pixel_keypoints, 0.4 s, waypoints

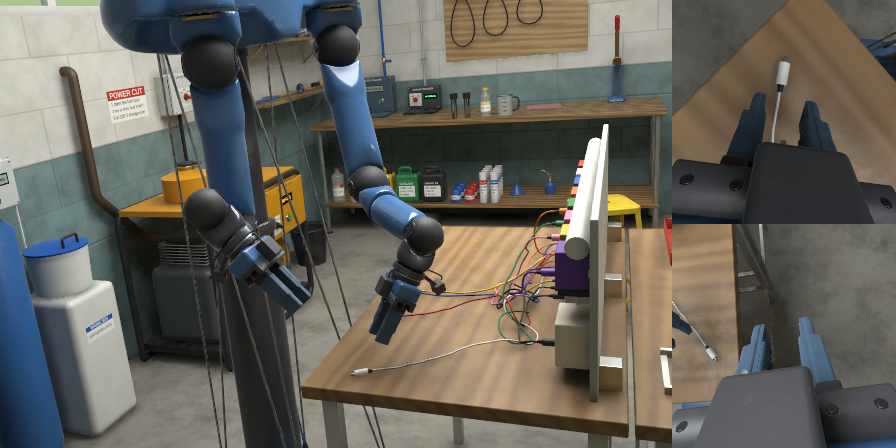R -67 132 1161, 71 70 -4, -33 28 -90, 28. L 91 225 1389, -40 91 13, -24 -24 94, 34. Base. Camera 681, -10 -96 -27

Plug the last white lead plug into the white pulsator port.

R411539501 L551636506524705505532722505 B500500500
